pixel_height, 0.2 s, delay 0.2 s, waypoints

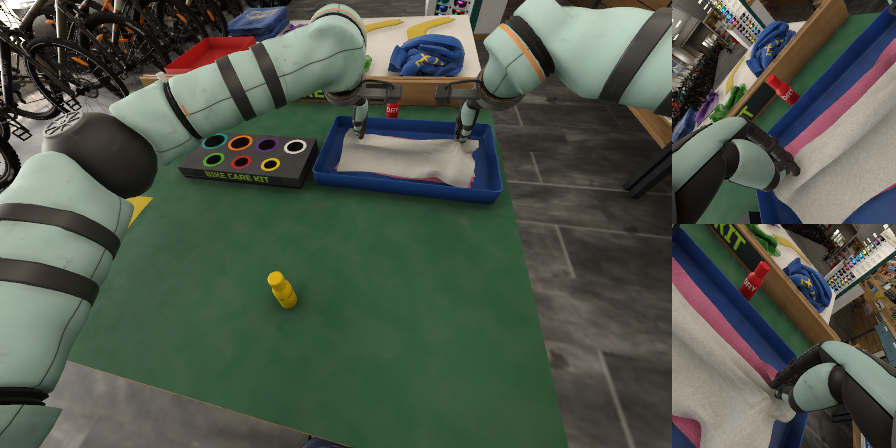R 205 300 410, -1 100 -3, 22 3 97, 0, tips 10 44 101, 19 45 105, 3 52 104. L 20 301 451, -1 100 -3, -21 -3 -98, 0, tips 11 -46 99, 17 -35 101, 3 -52 106. Base. Camera 358, -7 79 61, 100 9 0

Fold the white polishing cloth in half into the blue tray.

R458140043498500501500t507524484i498478487m501492497 L359135042496500500500t506480487i499513492m501513494 B500499500
